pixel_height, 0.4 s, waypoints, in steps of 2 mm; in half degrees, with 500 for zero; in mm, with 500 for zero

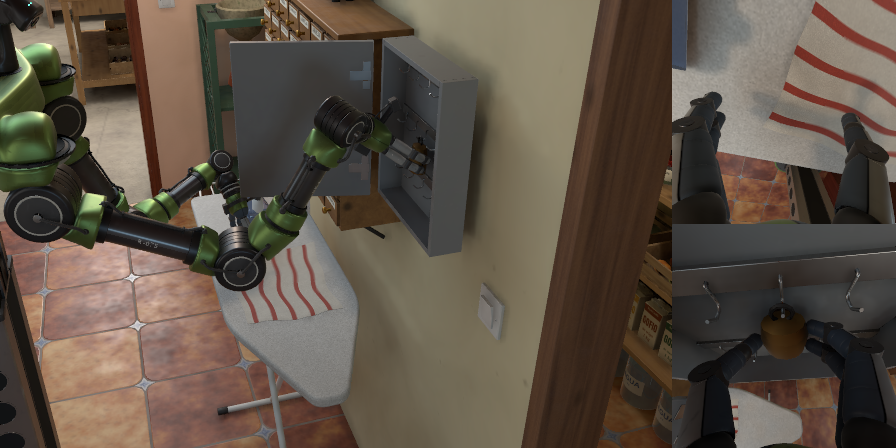R 163 627 1369, 79 56 23, 30 -2 -95, 47, tips 0 -32 146, 12 31 147, -12 31 147. L -274 1131 1893, 18 98 4, 48 -6 -88, 126, tips 0 75 145, 12 -74 147, -12 -74 147. Camera 2075, 0 50 87, 100 0 0

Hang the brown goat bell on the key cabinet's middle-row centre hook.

R414157724500500500519t500488500i500511500m500511500 L245236472
